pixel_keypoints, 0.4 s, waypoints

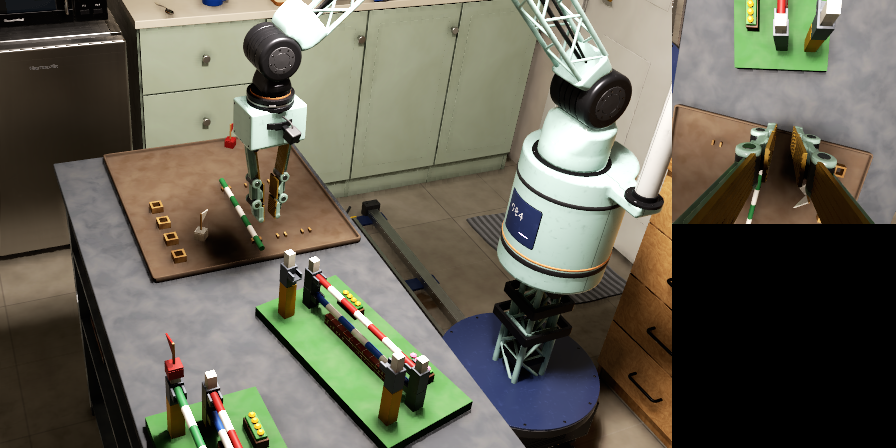R -142 -35 1685, -8 82 57, -86 24 -46, 23. Base. Camera 1122, 9 -81 -58

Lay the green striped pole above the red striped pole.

R415393581422460578404466580 B500500500
